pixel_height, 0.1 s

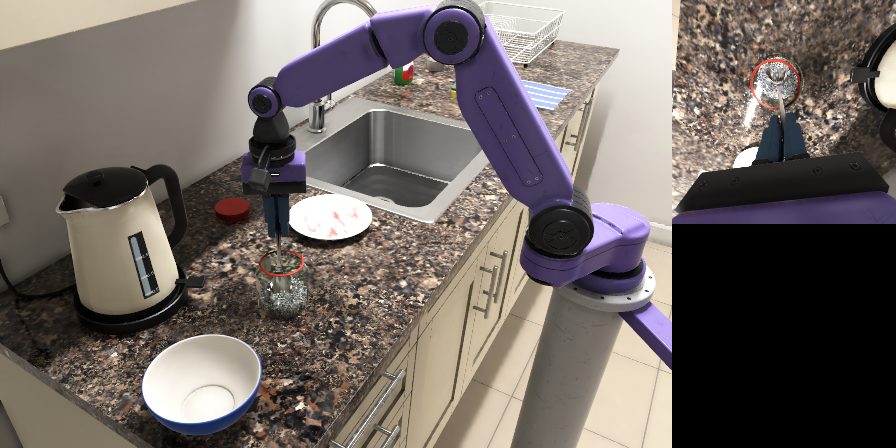R -93 502 765, 0 100 -2, -100 0 -6, 9. Camera 624, 0 54 84, 100 0 0

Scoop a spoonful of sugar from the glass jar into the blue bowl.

R277226122500500500491
